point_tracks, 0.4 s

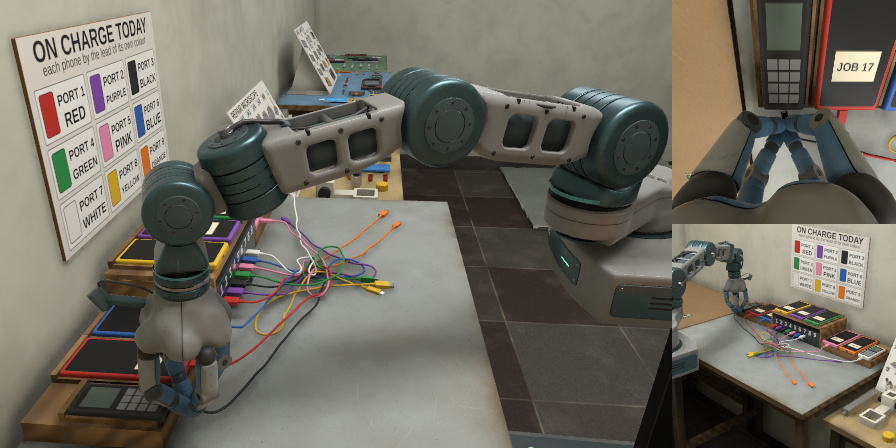R -177 213 676, -6 90 43, 76 -24 61, 0, tips 0 -9 156, 14 0 157, 0 8 158, -9 0 159. Base. Camera 530, 0 -91 -42
0: (183.9, 315.8, 0.624)
1: (182.0, 401.0, 0.670)
2: (197.0, 393.9, 0.682)
3: (0.000, -0.009, 0.156)
4: (0.014, 0.000, 0.157)
5: (0.000, 0.008, 0.158)
6: (-0.009, 0.000, 0.159)
base: (0.000, 0.000, 0.000)

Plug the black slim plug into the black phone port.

0: (174.4, 311.9, 0.623)
1: (174.6, 398.2, 0.667)
2: (190.2, 390.9, 0.680)
3: (0.000, 0.014, 0.141)
4: (-0.021, 0.000, 0.130)
5: (0.000, -0.031, 0.127)
6: (0.030, 0.000, 0.127)
